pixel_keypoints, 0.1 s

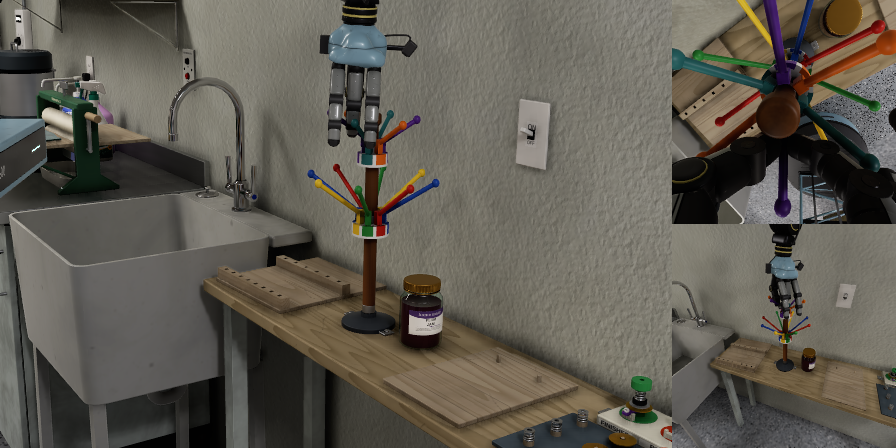R 30 -178 1600, -6 94 34, -3 33 -94, 1, tips 0 -14 175, 30 95 176, 0 11 178, -30 95 176. Camera 612, 1 -97 -25

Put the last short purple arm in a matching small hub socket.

R523258502518357500518360503t500525487i500501500m500461475r500500500
